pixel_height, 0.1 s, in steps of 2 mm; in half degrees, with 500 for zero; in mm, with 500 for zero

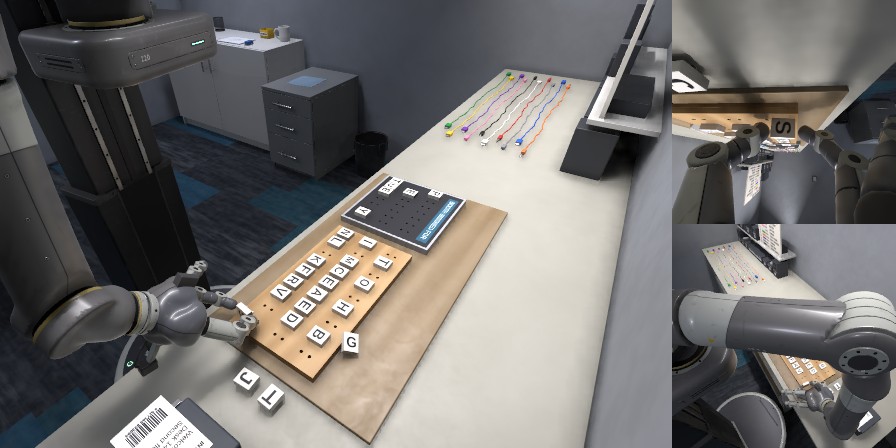R -190 540 447, 50 67 55, -73 0 68, 38, tips 0 -32 176, 30 124 157, 0 30 178, -30 125 157. Camera 1373, -1 60 80, 100 2 0

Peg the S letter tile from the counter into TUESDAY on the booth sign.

R238312414t500500500i500500500m500500500r500501500
